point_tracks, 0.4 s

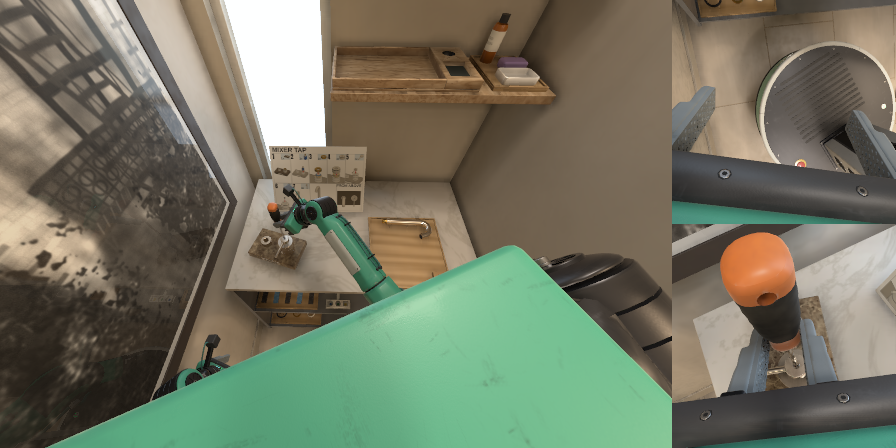R -194 -10 808, -73 14 67, 34 -77 53, 26. L -272 412 680, 25 29 92, 93 18 -31, 110. Base. Head -23 54. Camera 1622, 0 -58 -81
0: (300.7, 214.3, 0.728)
1: (275.4, 225.2, 0.796)
2: (281.7, 214.9, 0.821)
10: (210.0, 378.9, 0.569)
11: (259.6, 373.9, 0.660)
12: (223.2, 357.4, 0.700)
base: (0.000, 0.000, 0.000)
head: (-0.396, 0.950)

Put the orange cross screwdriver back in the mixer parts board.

0: (301.3, 205.8, 0.712)
1: (275.4, 218.7, 0.778)
2: (279.3, 210.8, 0.797)
10: (209.9, 379.3, 0.568)
11: (259.6, 374.2, 0.659)
12: (223.1, 357.6, 0.699)
head: (-0.394, 0.949)
